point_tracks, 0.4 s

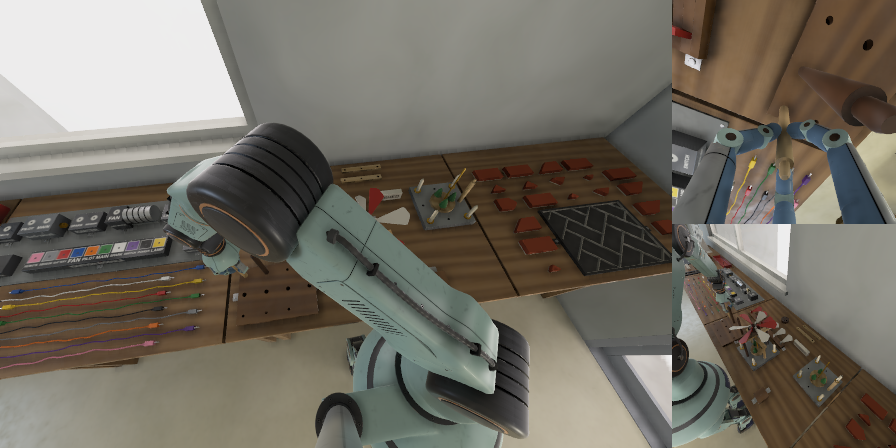R -304 132 686, -1 51 86, 6 86 -51, 9, tips 0 -12 145, 11 6 145, -11 7 145. Base. Camera 754, 0 -51 -86
0: (218.5, 250.2, 0.583)
1: (236.5, 261.7, 0.694)
2: (235.0, 270.7, 0.679)
3: (0.000, -0.012, 0.145)
4: (0.011, 0.006, 0.145)
5: (-0.011, 0.007, 0.145)
base: (0.000, 0.000, 0.000)

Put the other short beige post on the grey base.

0: (211.5, 240.7, 0.542)
1: (232.5, 252.0, 0.657)
2: (229.5, 266.6, 0.634)
3: (0.000, 0.014, 0.128)
4: (-0.019, -0.011, 0.119)
5: (0.021, -0.013, 0.117)
